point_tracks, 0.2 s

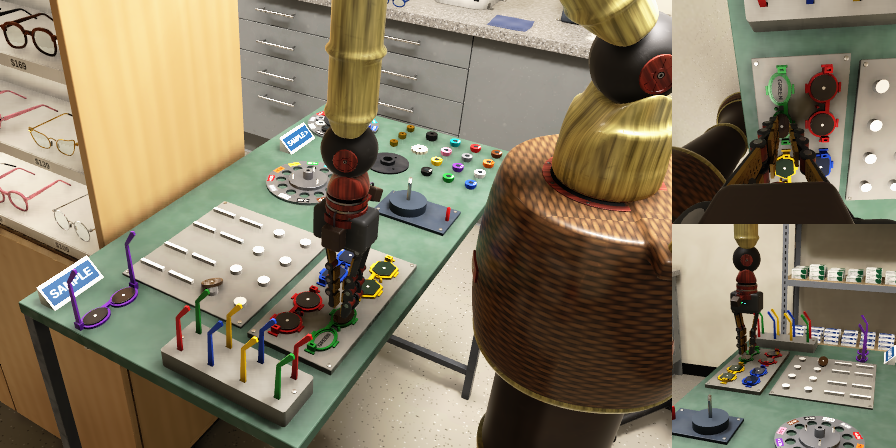R 10 123 1100, -3 83 55, -86 -30 41, 17. Base. Camera 754, 3 -83 -55
0: (344.1, 238.1, 1.033)
1: (350.9, 301.5, 1.092)
2: (331.7, 293.7, 1.107)
base: (0.000, 0.000, 0.000)

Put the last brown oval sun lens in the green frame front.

0: (327.5, 229.1, 1.038)
1: (335.1, 292.7, 1.097)
2: (316.3, 284.9, 1.112)
